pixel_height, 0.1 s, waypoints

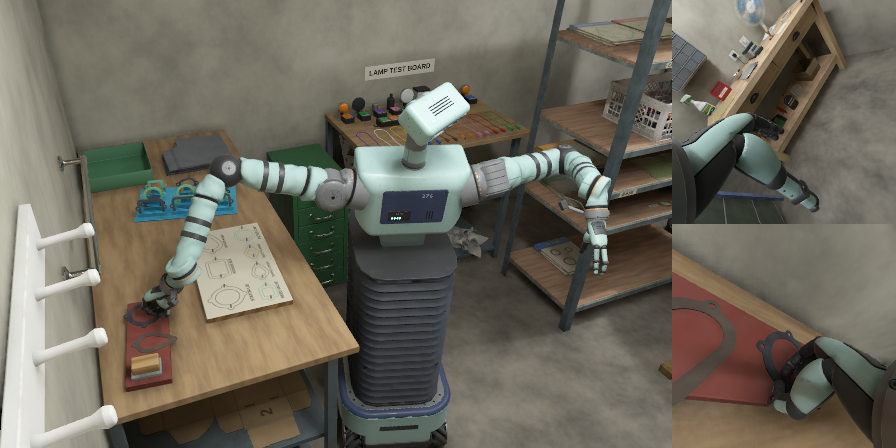R -488 1111 1227, 0 100 0, -97 0 23, 3, tips 15 27 90, 15 49 91, 5 36 62. L 706 948 1284, 0 100 0, -8 0 100, 81, tips 13 10 103, 18 -89 104, 3 -89 105. Base. Camera 1126, 1 54 84, 100 -1 0

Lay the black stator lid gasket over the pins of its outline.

R157314020500499500498t500503499i500497499m500500498 L589260178500500500500 B500500500
